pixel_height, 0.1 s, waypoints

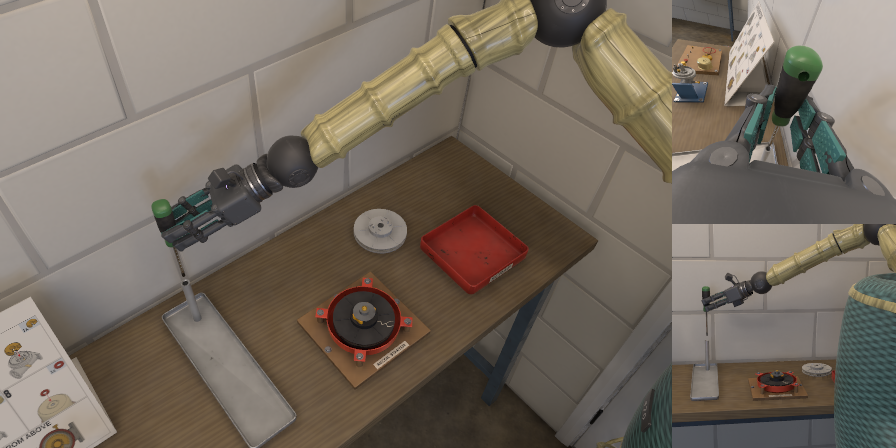R -273 756 646, -87 41 -29, -31 1 95, 31. Base. Camera 1042, 0 76 65, 100 0 0

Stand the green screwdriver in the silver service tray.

R177228286500500500469 B501500500
